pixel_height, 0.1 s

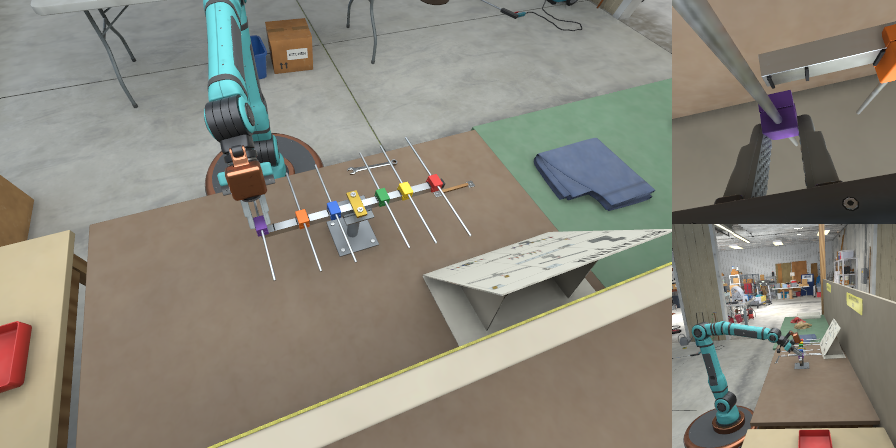R -155 595 368, 25 65 -72, 94 0 33, 24. Camera 788, 2 85 52, 100 -3 0

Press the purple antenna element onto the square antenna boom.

R264219184500500500476
